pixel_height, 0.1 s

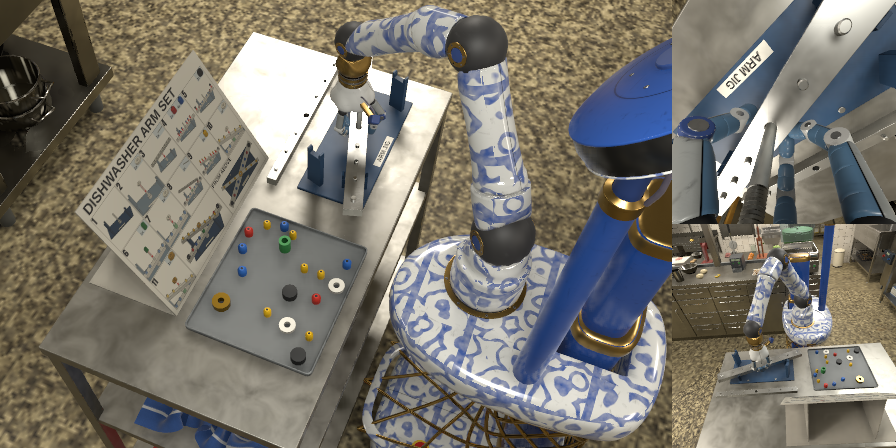R 71 1303 1140, 3 100 0, -100 3 3, 29, tips 0 -41 147, 4 11 143, -11 10 143. Base. Camera 1360, 2 83 56, 100 -3 0

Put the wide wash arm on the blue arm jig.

R351127058500500500503t500498500i503500500m497500500 B500500500
